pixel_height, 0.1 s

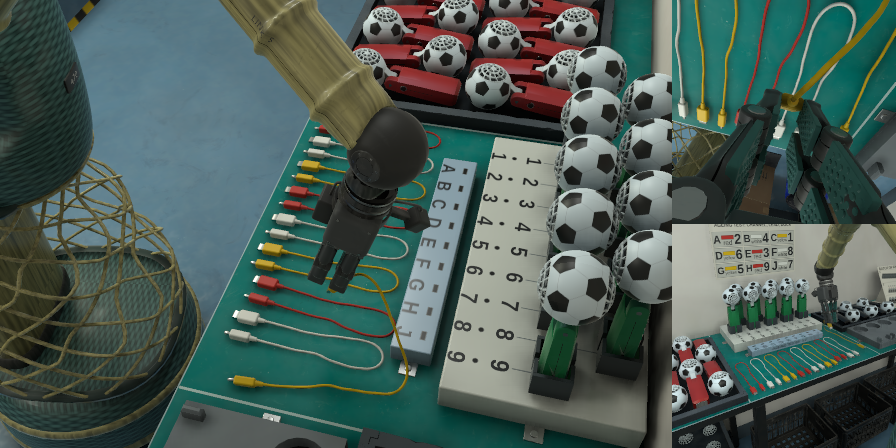R -41 752 634, -30 95 9, -28 0 -96, 17. Camera 889, -4 73 69, 100 5 0

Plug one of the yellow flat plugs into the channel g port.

R346257138494499482492
